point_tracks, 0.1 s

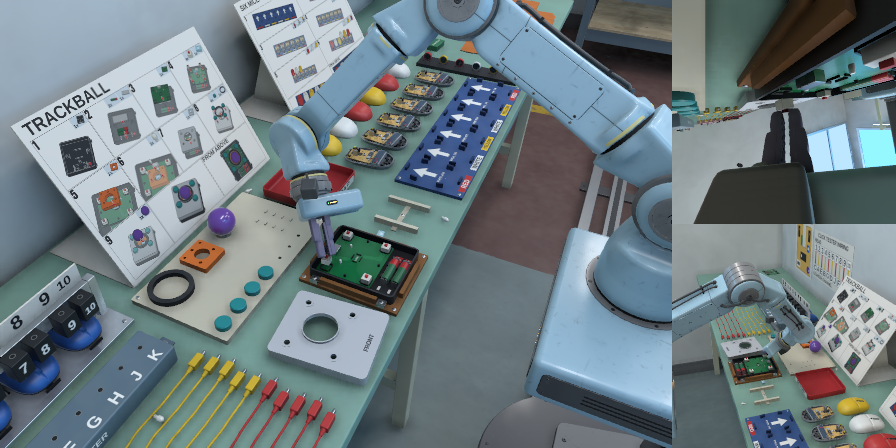R -19 43 919, 22 97 -12, 96 -19 23, 5. Camera 680, 0 -76 -65
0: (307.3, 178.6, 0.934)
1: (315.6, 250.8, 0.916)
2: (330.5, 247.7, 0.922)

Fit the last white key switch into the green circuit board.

0: (307.8, 179.4, 0.935)
1: (316.5, 251.5, 0.918)
2: (329.7, 248.8, 0.923)
